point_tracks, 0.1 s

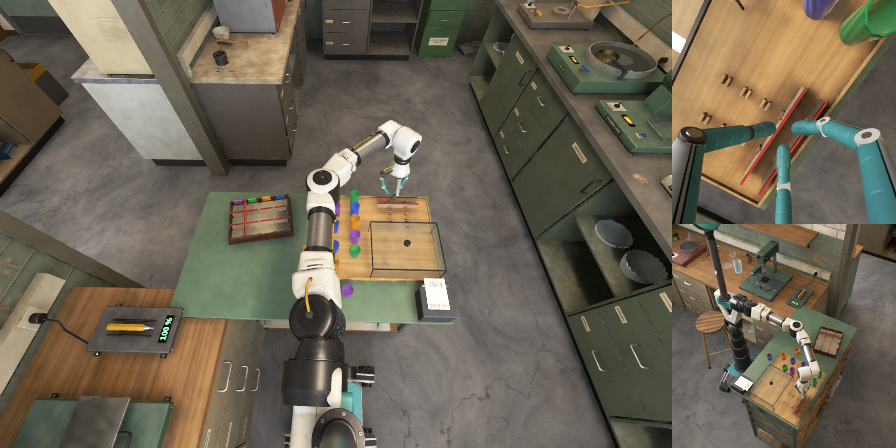R 244 -132 1176, -1 53 85, -3 -85 53, 20, tips 0 -17 199, 14 8 200, -14 8 199. Base. Head -88 58. Camera 1049, 0 -52 -85
0: (396.3, 174.2, 1.075)
1: (391.4, 196.6, 1.166)
2: (390.2, 189.3, 1.187)
3: (0.000, -0.017, 0.199)
4: (0.014, 0.008, 0.200)
5: (-0.014, 0.008, 0.199)
base: (0.000, 0.000, 0.000)
head: (-1.537, 1.013)

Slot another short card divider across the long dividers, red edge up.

0: (403.6, 178.5, 1.104)
1: (398.2, 199.8, 1.196)
2: (397.3, 192.8, 1.217)
head: (-1.536, 1.013)
